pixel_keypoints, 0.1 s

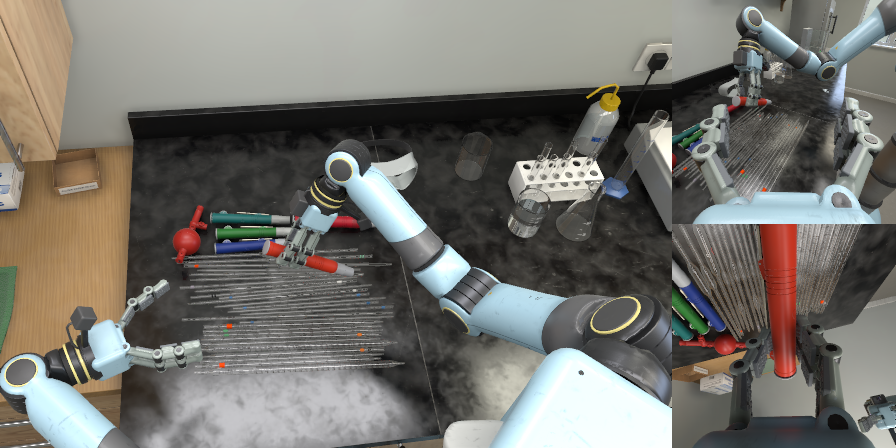R -90 59 1244, -48 71 52, 15 65 -75, 22. L -230 139 1007, 86 -36 36, 51 69 -52, 104. Camera 1209, 6 -58 -81

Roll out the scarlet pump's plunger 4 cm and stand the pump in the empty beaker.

R479490467439556447440567460 L279692507371679490340592500
